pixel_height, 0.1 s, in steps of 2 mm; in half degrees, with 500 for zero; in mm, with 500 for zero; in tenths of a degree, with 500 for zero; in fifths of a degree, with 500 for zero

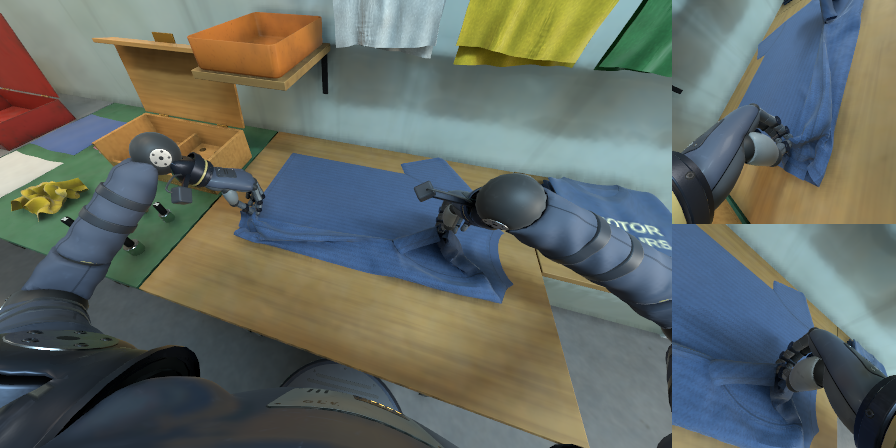R 242 407 310, 0 100 0, 29 0 96, 0, tips 16 45 122, 21 58 126, 5 53 124, -12 49 122, -28 52 109. L -218 428 384, 2 100 1, -88 2 -47, 0, tips 17 -48 121, 23 -58 126, 5 -55 125, -13 -51 122, -27 -53 109. Base. Head 12 52. Camera 1295, 0 78 62, 100 0 0

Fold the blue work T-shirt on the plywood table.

R446233444500502500500t505534479i499474488m500490495r500500500l500500500 L252211433500502500500t504469480i496524489m500510495r500499500l500499500 B508500508
